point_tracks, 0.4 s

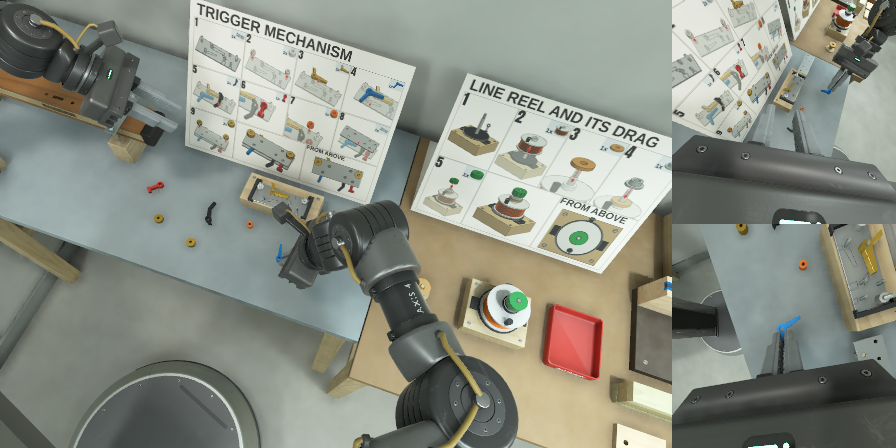R -90 68 826, -47 20 86, 41 -82 41, 4. L -273 -177 729, 70 32 64, -5 91 -41, 26. Base. Camera 843, 9 -41 -91
0: (314.0, 250.1, 0.723)
1: (283.7, 265.0, 0.821)
2: (289.6, 253.9, 0.831)
10: (93.1, 76.3, 0.653)
11: (166.6, 126.8, 0.720)
12: (172.3, 104.0, 0.739)
base: (0.000, 0.000, 0.000)

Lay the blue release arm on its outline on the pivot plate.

0: (290.1, 233.6, 0.712)
1: (271.1, 236.9, 0.823)
2: (280.5, 231.8, 0.829)
10: (93.1, 76.2, 0.653)
11: (166.5, 126.7, 0.720)
12: (172.2, 103.9, 0.739)
